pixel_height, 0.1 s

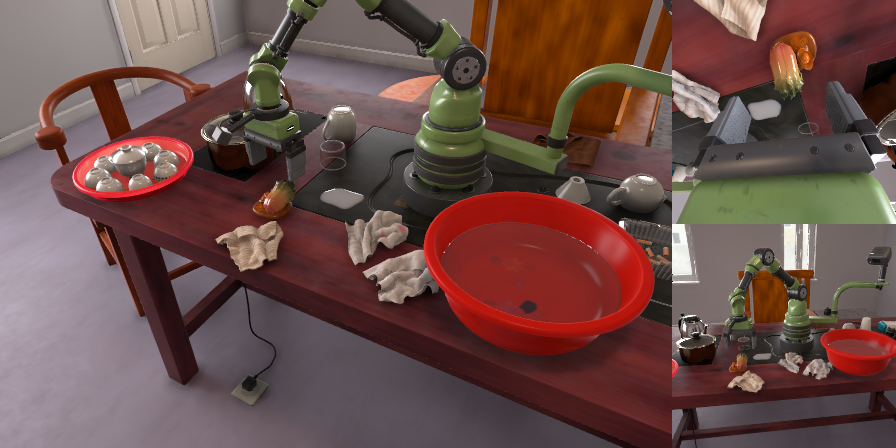R -133 485 850, 0 100 0, -77 0 64, 94. Camera 593, -2 60 80, 100 4 0

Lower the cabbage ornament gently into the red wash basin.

R275167096500500501500
